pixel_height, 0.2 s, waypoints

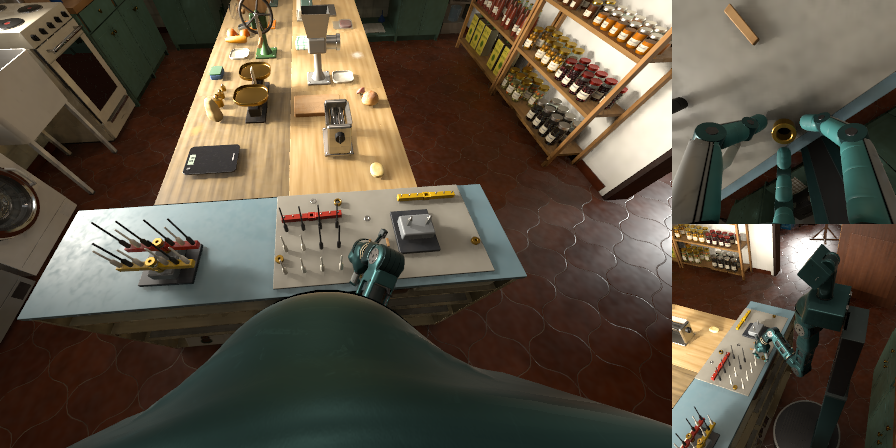R 85 749 289, 0 100 0, 41 0 -91, 45, tips 0 -31 152, 27 15 153, -27 15 153. Base. Camera 775, 0 85 53, 100 0 0

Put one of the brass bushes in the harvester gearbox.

R362272023500500500501t500500500i500501500m500501500 B500500500
